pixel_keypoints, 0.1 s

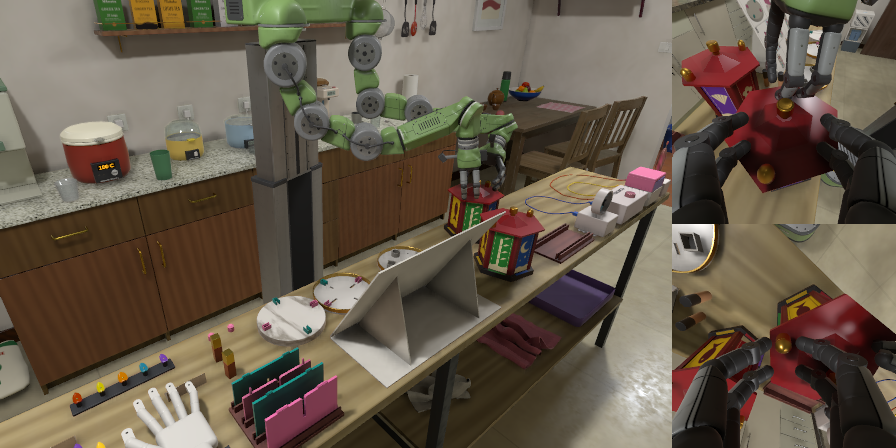R 426 -101 1357, 17 89 42, 23 -45 87, 26, tips 19 -21 146, 18 21 147, -18 21 146, -18 -21 147. L 483 -143 1427, -45 82 -35, -84 -25 48, 80, tips 19 48 147, 18 -48 146, -18 -48 147, -18 48 147. Base. Camera 709, 0 -89 -46

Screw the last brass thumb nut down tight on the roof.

R631398499636456503627445508t500500500i500500500m500500500r500500500 L654396501628433501656442501t500500500i500499500m500500500r500500500 B500500500
